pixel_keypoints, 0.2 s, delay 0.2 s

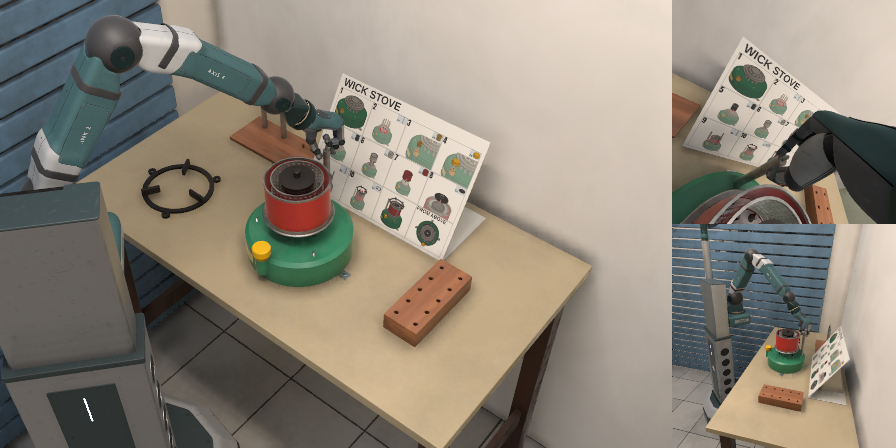R -21 -162 1870, 3 70 71, 88 -35 31, 9, tips 16 29 124, 16 63 126, 7 45 70. Base. Camera 1427, 0 -71 -70

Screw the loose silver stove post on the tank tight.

R487327500486393501493389499t489509499i510491499m500500499 B500500500
